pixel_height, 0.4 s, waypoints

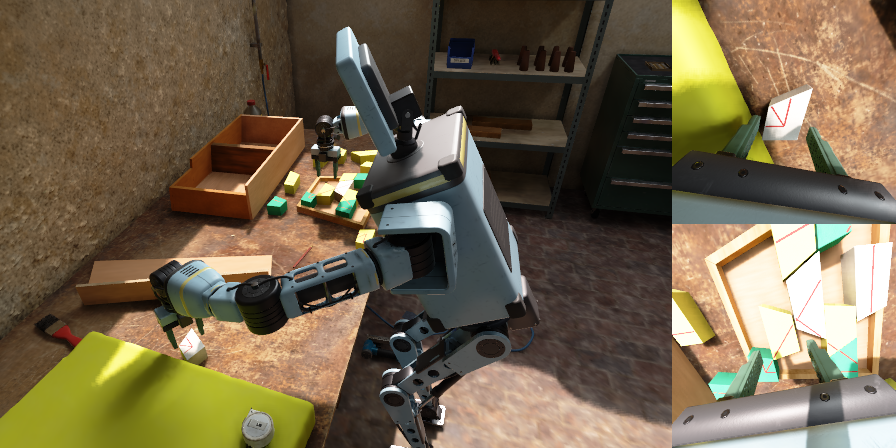R -67 876 1648, 0 100 0, 95 0 -31, 61. L -434 928 836, 0 100 0, 79 0 61, 65. Base. Camera 1007, -2 56 83, 100 3 0

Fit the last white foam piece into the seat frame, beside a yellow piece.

R326173131 L190344043500500500500 B500500500
